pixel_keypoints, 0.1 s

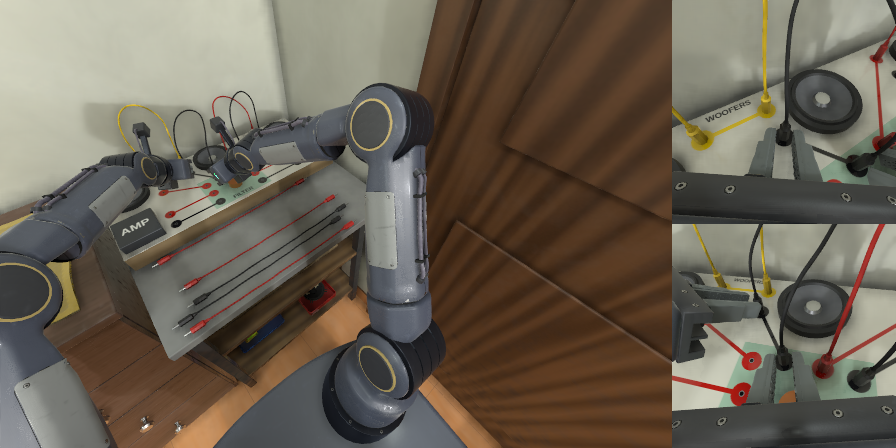R -312 -140 722, -65 6 75, 55 -65 52, 17. L -415 -148 729, -9 -21 97, 99 -8 7, 17. Base. Camera 545, 0 -63 -77

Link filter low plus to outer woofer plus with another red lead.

R404396469384425477394412477 L316414451351420462336419462 B500500500
